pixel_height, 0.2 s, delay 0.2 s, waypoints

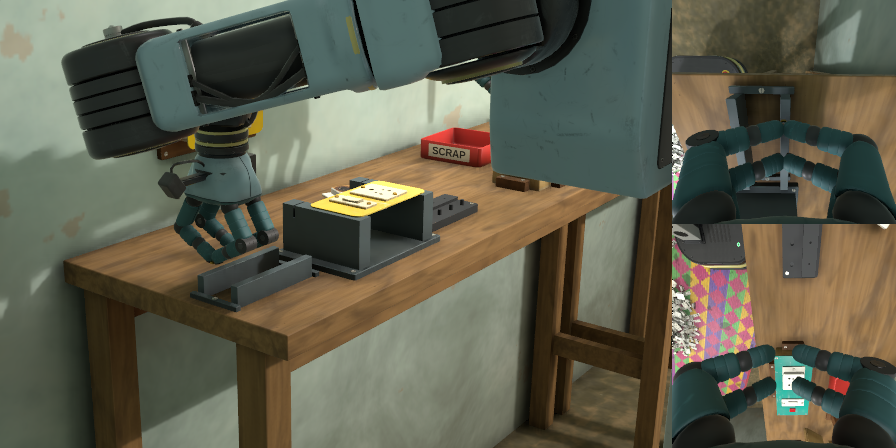R 262 291 1483, 0 100 0, -79 0 62, 14, tips 19 -15 109, 19 15 109, -19 15 109, -19 -15 110. L -126 405 1108, 0 100 0, -79 0 61, 0, tips 19 6 109, 19 -8 109, -19 -6 109, -19 6 109. Base. Camera 434, 0 31 95, 100 0 0

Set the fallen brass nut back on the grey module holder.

R512104143500500500499t500500500i500500500m500500500r500500500 L225265027t500497499i500504497m500503498r500497498 B499500500
